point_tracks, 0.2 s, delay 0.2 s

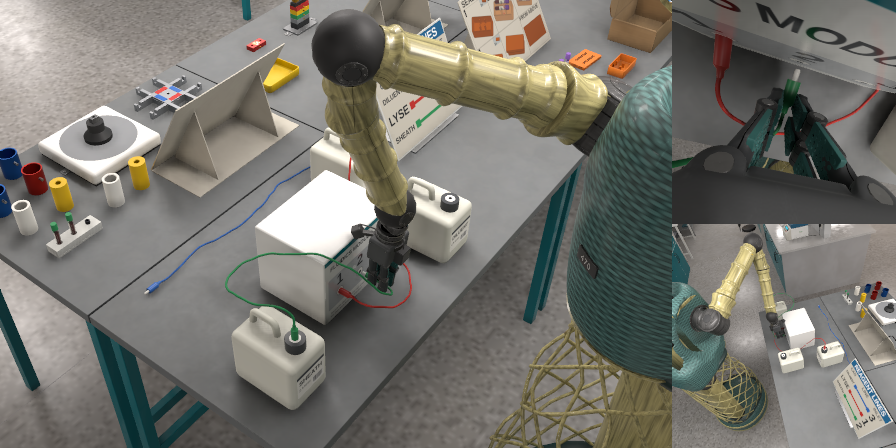R 102 124 1807, -9 69 72, 61 -53 58, 14. Base. Camera 1396, 0 -74 -67
0: (387.1, 242.1, 1.721)
1: (375.7, 281.9, 1.797)
2: (384.3, 273.4, 1.817)
base: (0.000, 0.000, 0.000)

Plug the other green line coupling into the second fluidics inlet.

0: (383.2, 240.4, 1.726)
1: (372.7, 279.3, 1.804)
2: (379.7, 272.5, 1.820)
